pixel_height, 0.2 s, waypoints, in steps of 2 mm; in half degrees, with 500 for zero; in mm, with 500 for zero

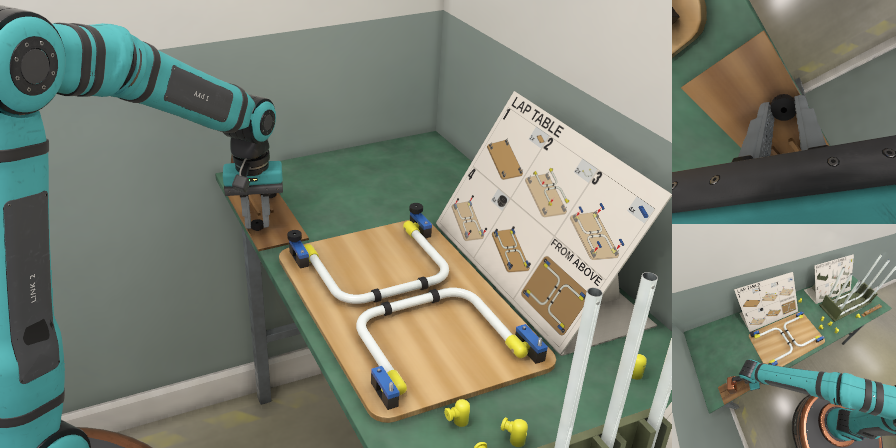R -167 820 1301, 1 100 1, -100 1 -8, 24. Camera 1546, -1 54 84, 100 1 0

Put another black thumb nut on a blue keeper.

R255210374500500500476
